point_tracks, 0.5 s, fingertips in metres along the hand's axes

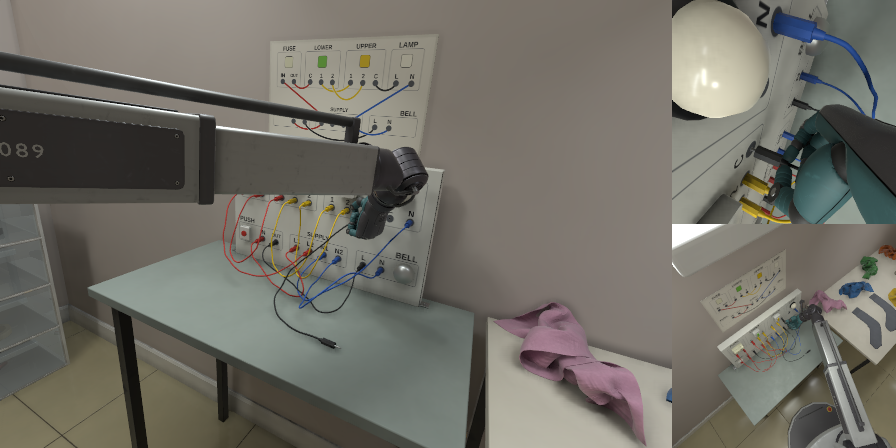R 40 -15 759, -59 -10 80, 20 94 26, 0, tips 18 39 103, 19 58 102, 6 36 85, -8 32 77, -18 32 69. Base. Camera 1191, 8 -95 -29
0: (386.7, 221.5, 0.663)
1: (350.6, 212.9, 0.757)
2: (352.1, 220.6, 0.762)
3 thumb: (0.018, 0.039, 0.103)
4 index: (0.019, 0.058, 0.102)
5 middle: (0.006, 0.036, 0.085)
6 ring: (-0.008, 0.032, 0.077)
7 little: (-0.018, 0.032, 0.069)
base: (0.000, 0.000, 0.000)

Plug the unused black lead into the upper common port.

0: (387.0, 219.4, 0.668)
1: (351.1, 211.1, 0.761)
2: (352.6, 218.8, 0.766)
3 thumb: (0.020, 0.051, 0.097)
4 index: (0.021, 0.047, 0.097)
5 middle: (0.006, 0.033, 0.078)
6 ring: (-0.008, 0.030, 0.071)
7 little: (-0.016, 0.030, 0.061)
